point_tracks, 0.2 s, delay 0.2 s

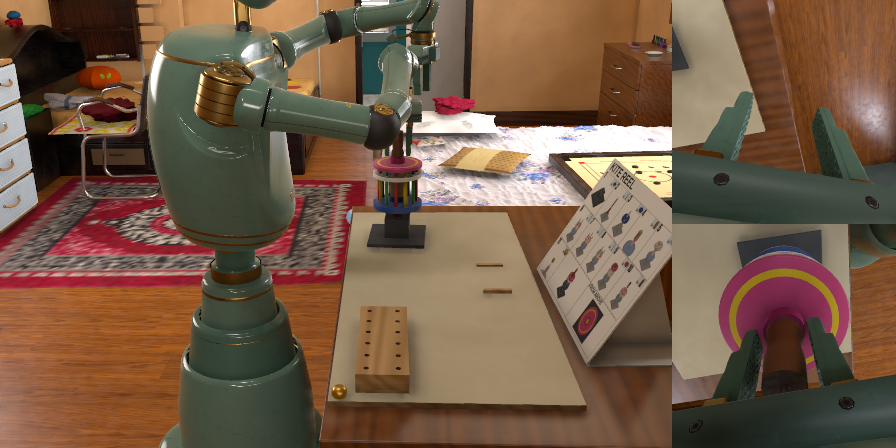R 149 -178 1854, 2 94 35, -100 1 5, 40. L 235 -370 2097, 3 93 35, 49 -32 81, 52. Base. Camera 730, -3 -94 -35
0: (397.0, 100.2, 1.812)
1: (409.1, 149.3, 1.852)
2: (384.3, 149.6, 1.855)
10: (421.4, 42.9, 2.054)
11: (426.2, 85.3, 2.126)
12: (415.8, 90.0, 2.068)
base: (0.000, 0.000, 0.000)

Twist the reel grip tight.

0: (396.7, 99.9, 1.812)
1: (401.6, 149.1, 1.853)
2: (391.1, 149.2, 1.854)
10: (421.4, 42.9, 2.054)
11: (426.2, 85.2, 2.126)
12: (415.8, 89.9, 2.068)
